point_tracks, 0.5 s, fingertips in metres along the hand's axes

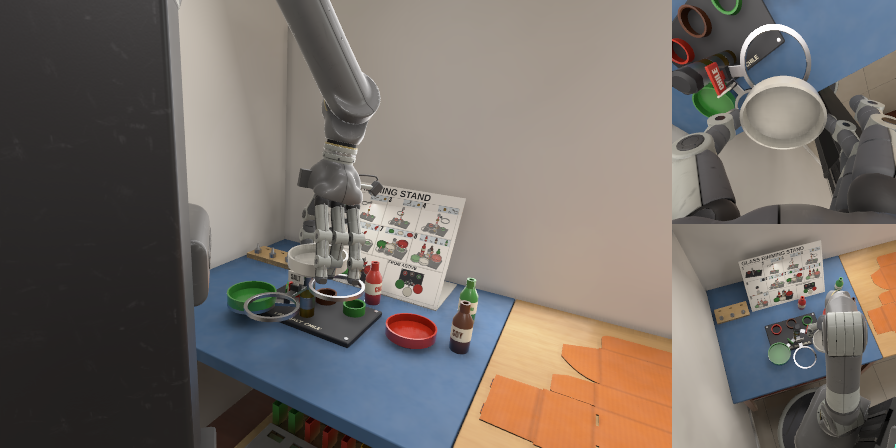R -33 55 777, -21 96 21, 38 28 -88, 106, tips 0 -67 176, 30 94 176, 0 63 178, -30 98 175. Base. Camera 499, 5 -96 -29
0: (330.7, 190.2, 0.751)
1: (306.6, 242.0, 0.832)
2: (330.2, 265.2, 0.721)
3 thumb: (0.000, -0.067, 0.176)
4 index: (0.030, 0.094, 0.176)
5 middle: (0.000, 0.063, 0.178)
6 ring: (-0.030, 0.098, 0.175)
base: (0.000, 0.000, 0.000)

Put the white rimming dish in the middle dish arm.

0: (285.1, 200.1, 0.791)
1: (266.5, 249.5, 0.865)
2: (281.0, 270.1, 0.767)
3 thumb: (0.000, -0.050, 0.176)
5 middle: (0.000, 0.039, 0.177)
6 ring: (-0.030, 0.097, 0.176)
